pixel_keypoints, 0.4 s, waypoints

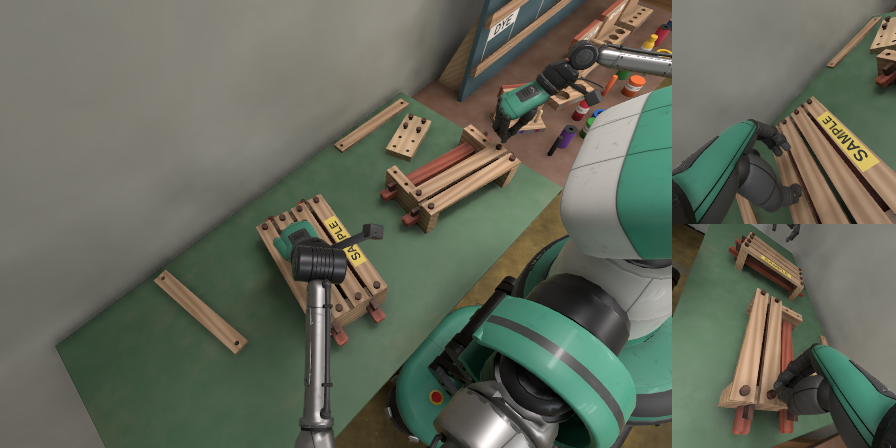R 427 -220 915, 6 52 85, -98 19 -4, 0, tips 15 47 122, 21 53 126, 5 44 122, -10 42 58, -21 41 53. L -51 63 729, 4 47 88, 47 77 -44, 48, tips 15 -15 124, 24 -78 126, 6 -78 125, -10 -40 66, -21 -39 60. Base. Camera 828, -6 -52 -85

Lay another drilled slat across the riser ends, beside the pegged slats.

R689301482674360484666362484t504526486i499483492m500492495r500501498l500500499 L442516517465573516441538511t500500500i500500500m500500500r500500499l500500500 B500500500
